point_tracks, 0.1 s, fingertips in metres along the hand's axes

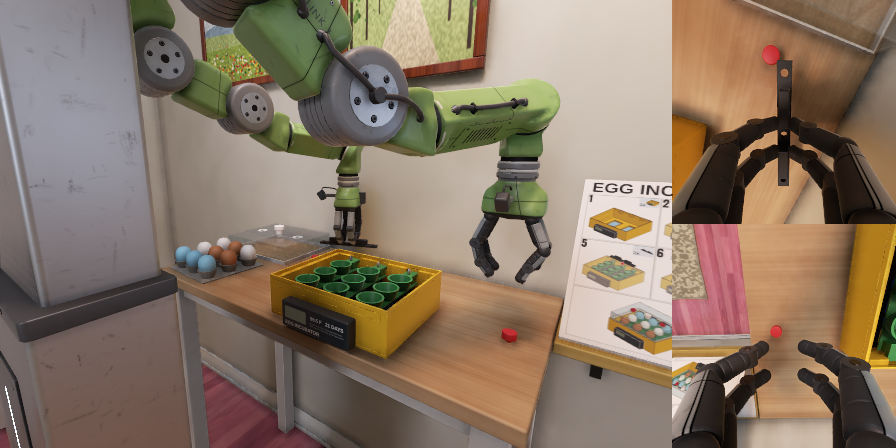R 288 75 571, 0 98 21, -79 -12 59, 31, tips 18 -24 147, 18 23 147, -18 24 147, -18 -24 147. L 35 42 968, 1 98 22, 33 -21 92, 6, tips 18 11 146, 18 -11 146, -18 -11 146, -18 11 146. Base. Camera 320, 0 -98 -21
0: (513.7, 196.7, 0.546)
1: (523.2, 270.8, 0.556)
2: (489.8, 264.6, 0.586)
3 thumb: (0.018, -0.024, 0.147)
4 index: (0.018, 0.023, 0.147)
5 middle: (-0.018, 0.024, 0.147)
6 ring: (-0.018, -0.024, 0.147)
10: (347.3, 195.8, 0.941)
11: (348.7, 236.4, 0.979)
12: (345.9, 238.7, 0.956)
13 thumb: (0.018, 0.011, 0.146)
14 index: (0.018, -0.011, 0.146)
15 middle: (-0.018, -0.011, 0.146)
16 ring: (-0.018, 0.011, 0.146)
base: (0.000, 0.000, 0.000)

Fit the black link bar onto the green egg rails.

0: (513.8, 196.6, 0.546)
1: (523.3, 270.7, 0.556)
2: (489.9, 264.5, 0.586)
3 thumb: (0.018, -0.023, 0.147)
5 middle: (-0.018, 0.023, 0.147)
6 ring: (-0.018, -0.023, 0.147)
10: (352.8, 188.3, 0.889)
11: (353.8, 231.9, 0.923)
12: (351.2, 233.6, 0.906)
13 thumb: (0.018, -0.005, 0.138)
14 index: (0.018, 0.012, 0.134)
15 middle: (-0.018, 0.012, 0.134)
16 ring: (-0.018, -0.012, 0.134)
